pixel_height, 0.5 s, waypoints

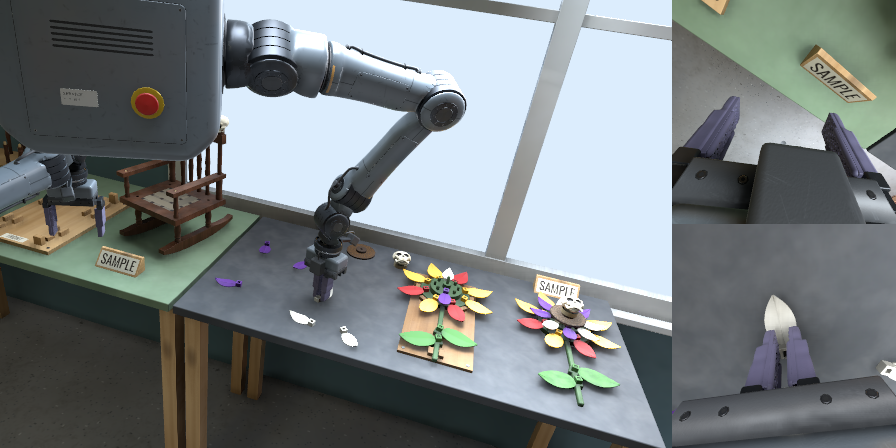R 55 718 1036, 0 100 0, 81 0 -58, 13. L -542 616 1045, 0 100 0, 98 0 17, 94. Base. Camera 739, 6 45 89, 99 -13 0

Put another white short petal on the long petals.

R392269096499566500497 L077228123 B500500500
